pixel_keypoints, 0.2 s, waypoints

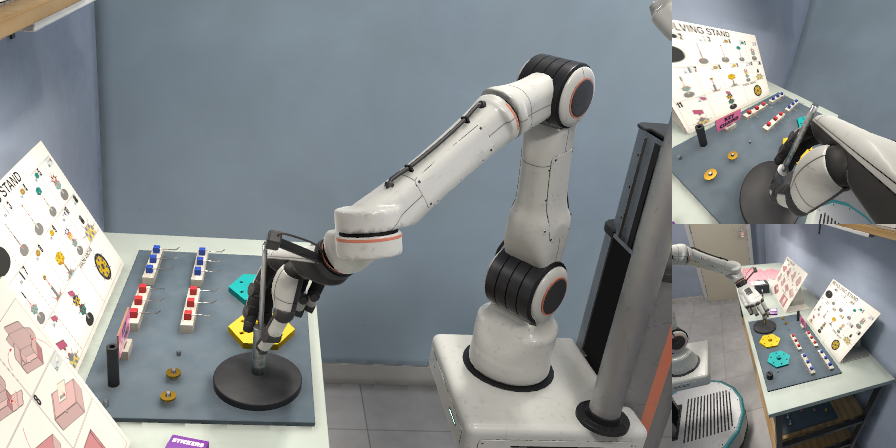R -117 169 1128, -40 87 30, -29 -43 86, 30, tips 21 41 177, 34 92 178, 9 92 177, -14 57 91, -31 56 81. Base. Camera 721, 9 -91 -40

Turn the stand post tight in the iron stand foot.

R451555510433671502416644498t500500500i500500500m500500500r500500502l500500502 B500500500
